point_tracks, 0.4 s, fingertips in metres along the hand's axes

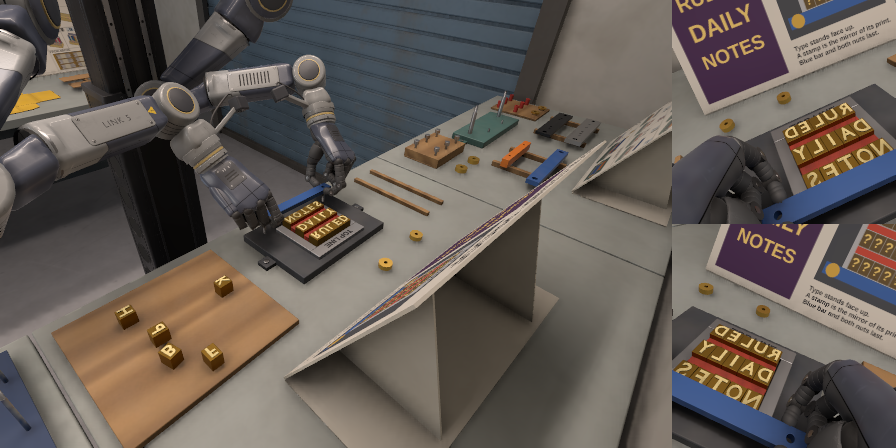R -128 -4 699, 16 63 76, 74 43 -52, 7, tips 18 31 107, 19 61 109, 6 45 63, -10 42 56, -22 42 51. L -30 -64 789, -25 90 36, -75 -42 52, 7, tips 17 -31 107, 19 -61 108, 6 -45 63, -10 -42 56, -22 -42 51. Base. Camera 1305, 5 -81 -59
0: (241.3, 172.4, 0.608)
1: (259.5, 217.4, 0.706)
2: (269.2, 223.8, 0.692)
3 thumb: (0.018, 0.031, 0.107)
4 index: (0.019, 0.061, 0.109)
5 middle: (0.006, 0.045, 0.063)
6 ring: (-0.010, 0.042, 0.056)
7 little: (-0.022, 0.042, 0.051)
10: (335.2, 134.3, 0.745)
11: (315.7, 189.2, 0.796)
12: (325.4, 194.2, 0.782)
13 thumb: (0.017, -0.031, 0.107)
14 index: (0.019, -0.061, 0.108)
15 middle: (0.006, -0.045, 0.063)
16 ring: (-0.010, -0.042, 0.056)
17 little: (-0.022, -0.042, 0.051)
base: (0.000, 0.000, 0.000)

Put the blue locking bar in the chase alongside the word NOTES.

0: (242.5, 175.6, 0.613)
1: (261.7, 220.7, 0.709)
2: (268.8, 225.4, 0.699)
3 thumb: (0.019, 0.039, 0.102)
4 index: (0.020, 0.050, 0.103)
6 ring: (-0.011, 0.042, 0.056)
10: (334.9, 138.4, 0.751)
11: (316.7, 193.3, 0.800)
12: (323.8, 197.0, 0.789)
13 thumb: (0.018, -0.037, 0.103)
14 index: (0.020, -0.051, 0.103)
15 middle: (0.006, -0.044, 0.063)
